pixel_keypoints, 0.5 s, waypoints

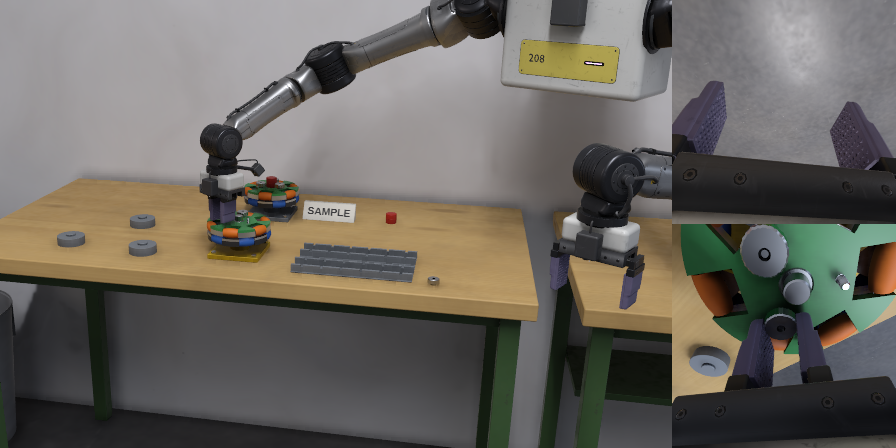R -261 -20 1826, -3 95 31, 79 21 -58, 23. L 375 93 1156, -2 95 31, 76 22 -61, 94. Base. Camera 645, 2 -95 -31

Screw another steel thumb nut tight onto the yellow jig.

R385409502383483501388487502 L764476500 B500500500
